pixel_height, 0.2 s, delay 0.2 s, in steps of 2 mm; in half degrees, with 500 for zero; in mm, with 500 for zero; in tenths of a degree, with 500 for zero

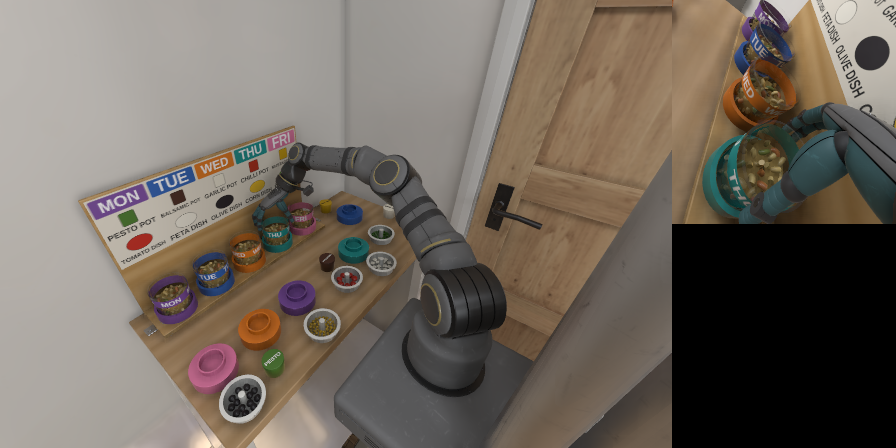R -191 518 737, 0 100 0, -94 0 -35, 81, tips 13 -14 102, 18 84 104, 3 83 105. Base. Camera 1486, -1 58 82, 100 2 0

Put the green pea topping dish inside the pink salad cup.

R272215498500500500500t500494496i500512496m500513497 B500500500
